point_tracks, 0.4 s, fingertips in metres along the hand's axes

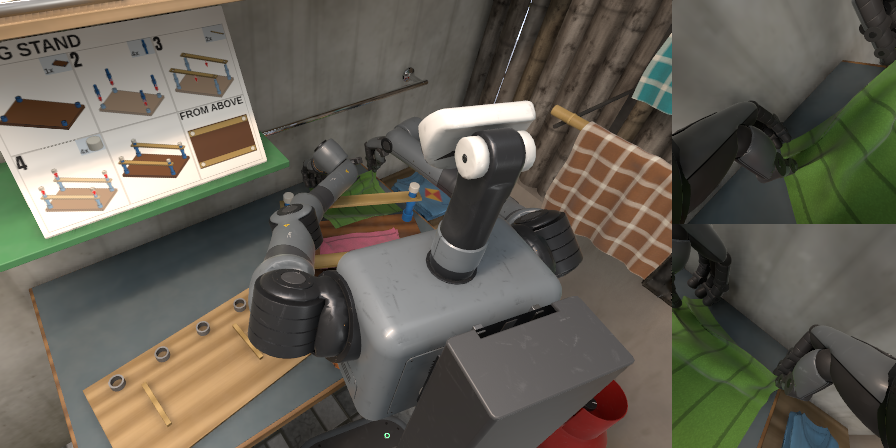R 117 -183 1420, -9 68 73, -60 -62 51, 0, tips 15 39 122, 24 49 124, 6 50 124, -13 48 121. L -52 -117 1370, -6 71 70, 37 67 -64, 26, tips 16 -25 124, 25 -68 125, 6 -68 124, -14 -68 121. Base. Camera 1730, 7 -70 -71
0: (377.3, 135.3, 1.333)
1: (373.5, 167.9, 1.415)
2: (369.5, 164.4, 1.425)
3 thumb: (0.015, 0.039, 0.122)
4 index: (0.024, 0.049, 0.124)
5 middle: (0.006, 0.050, 0.124)
6 ring: (-0.013, 0.048, 0.121)
10: (319.5, 153.5, 1.286)
11: (320.9, 189.9, 1.355)
12: (315.7, 180.7, 1.385)
13 thumb: (0.016, -0.025, 0.124)
14 index: (0.025, -0.068, 0.125)
15 middle: (0.006, -0.068, 0.124)
16 ring: (-0.014, -0.068, 0.121)
base: (0.000, 0.000, 0.000)

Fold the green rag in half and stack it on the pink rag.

0: (377.3, 135.4, 1.333)
1: (373.5, 167.9, 1.415)
2: (369.5, 164.5, 1.425)
3 thumb: (0.021, 0.065, 0.110)
4 index: (0.023, 0.031, 0.116)
5 middle: (0.006, 0.042, 0.120)
10: (319.4, 156.6, 1.292)
11: (320.9, 192.6, 1.362)
12: (315.7, 183.4, 1.392)
13 thumb: (0.017, -0.025, 0.124)
14 index: (0.026, -0.068, 0.125)
16 ring: (-0.015, -0.068, 0.121)
base: (0.000, 0.000, 0.001)
